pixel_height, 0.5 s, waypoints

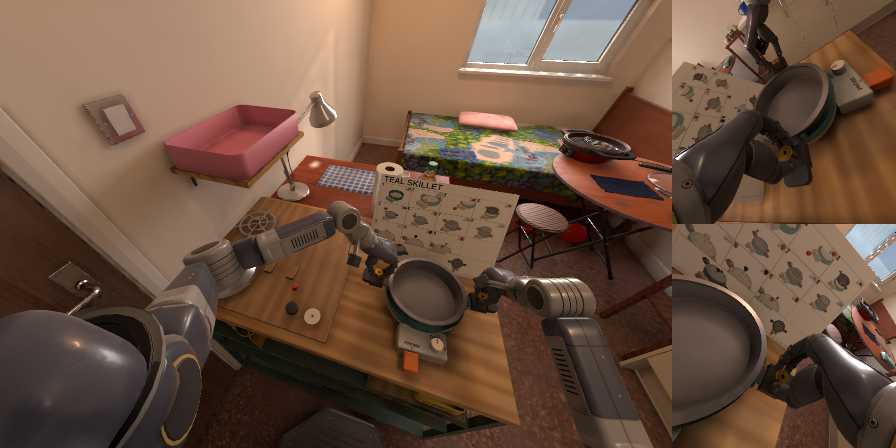R 400 569 305, 0 100 0, 28 0 96, 17, tips 16 30 124, 24 61 125, 6 62 125, -10 42 56, -22 42 51. L 129 569 382, 0 100 1, -100 0 5, 17, tips 16 -29 124, 24 -60 126, 6 -61 126, -10 -42 56, -22 -42 51. Base. Camera 675, 0 69 72, 100 0 0

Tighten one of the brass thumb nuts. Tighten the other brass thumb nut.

R482295107499604499486t501514496i499492498m500491496r500500500l501499501 L378271106499604500485t500484495i498509497m500509497r500501501l501501501 B500500500
